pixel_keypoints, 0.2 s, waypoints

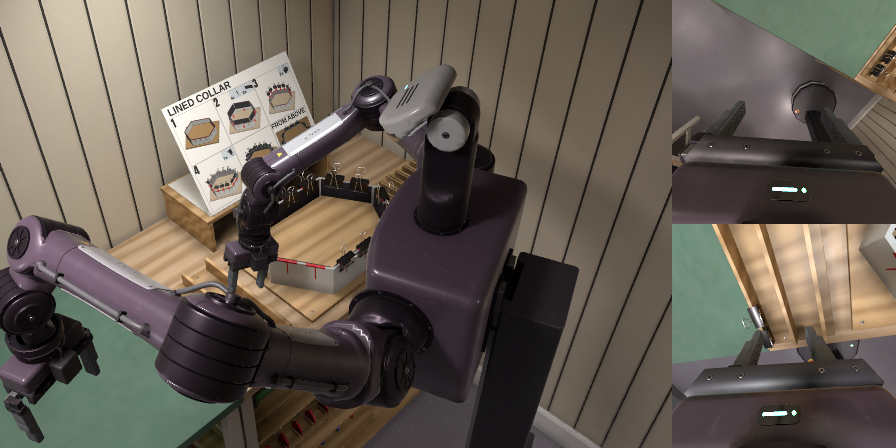R -204 140 1590, -19 81 55, 82 -18 55, 61. L -385 248 994, 0 75 67, 41 -61 68, 110. Base. Camera 1313, 0 -75 -67

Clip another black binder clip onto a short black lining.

R398541491376614485405598491 L206679500259708500197815500 B500500500
